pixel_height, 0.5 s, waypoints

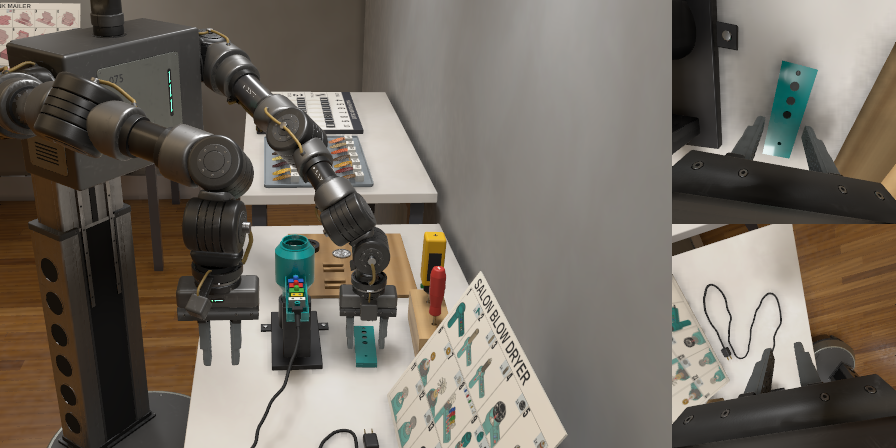R -150 649 922, 0 100 0, -100 0 -7, 29. L 82 873 1299, 0 100 0, 100 0 2, 52. Base. Camera 900, 1 43 90, 100 -2 0

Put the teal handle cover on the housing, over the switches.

R220354251 L365345015500500500500 B500500500
